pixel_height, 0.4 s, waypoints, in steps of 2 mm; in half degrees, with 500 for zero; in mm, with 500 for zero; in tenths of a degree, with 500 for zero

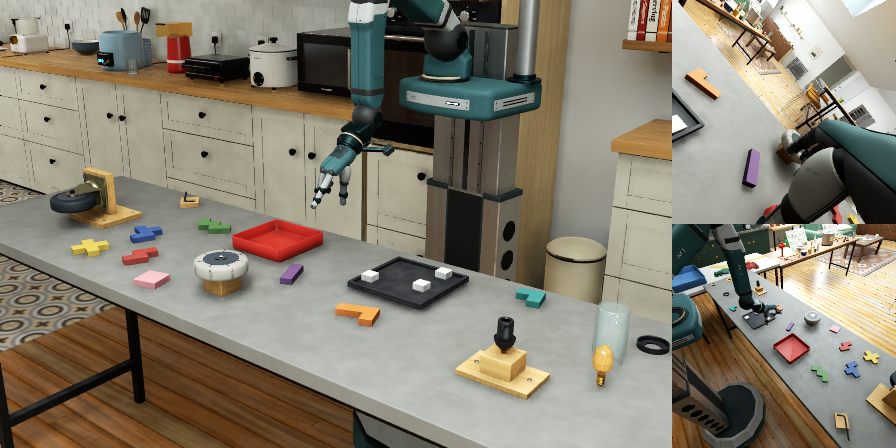R -20 558 1773, -20 98 -8, -58 -18 -79, 72, tips 15 -12 123, 16 106 124, 6 44 74. Base. Camera 1561, 0 33 95, 100 1 0

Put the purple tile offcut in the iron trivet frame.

R293254452532462518499t500500500i500500500m500500500
